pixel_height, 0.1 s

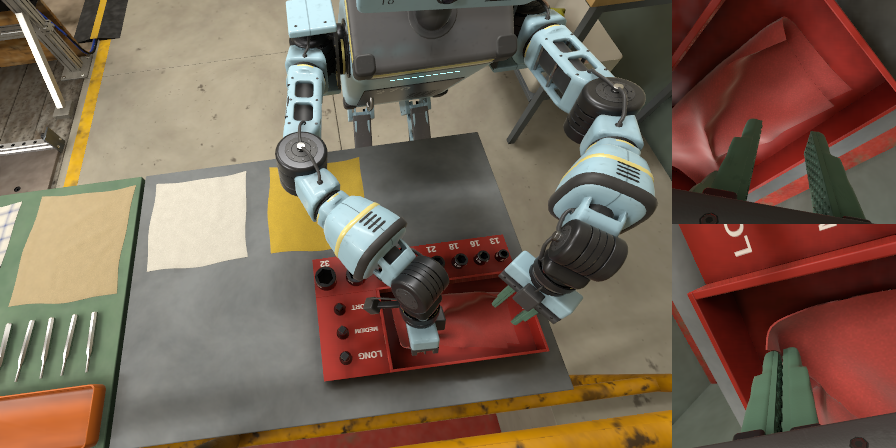R 127 736 60, 10 92 -37, -5 37 93, 2. L 294 674 118, -18 96 -23, 64 -6 -77, 34. Base. Camera 775, -5 91 41, 100 6 0

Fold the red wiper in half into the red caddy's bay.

R417343039500500500498 L506315096500487507500 B500500500
